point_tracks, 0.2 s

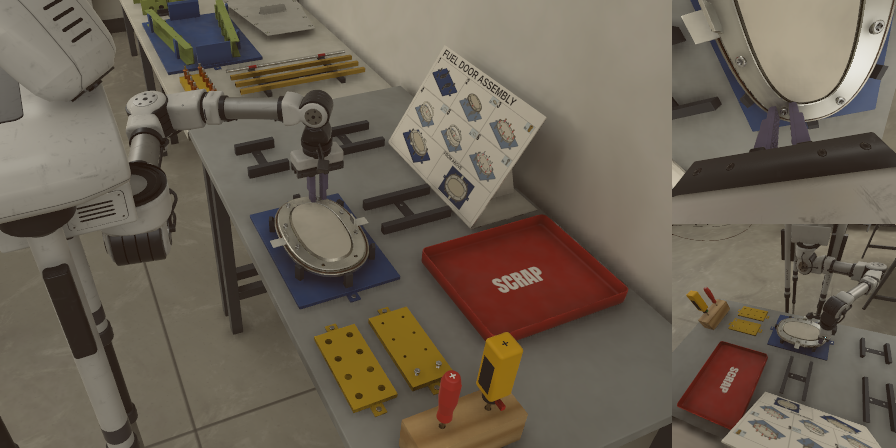R -43 -68 1502, 0 79 62, -92 24 -32, 16. Base. Camera 1788, 1 -79 -62
0: (316.0, 149.8, 1.428)
1: (323.7, 192.1, 1.508)
2: (309.5, 195.6, 1.496)
base: (0.000, 0.000, 0.000)

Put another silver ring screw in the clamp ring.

0: (315.9, 147.9, 1.424)
1: (323.7, 190.4, 1.503)
2: (309.5, 193.9, 1.492)
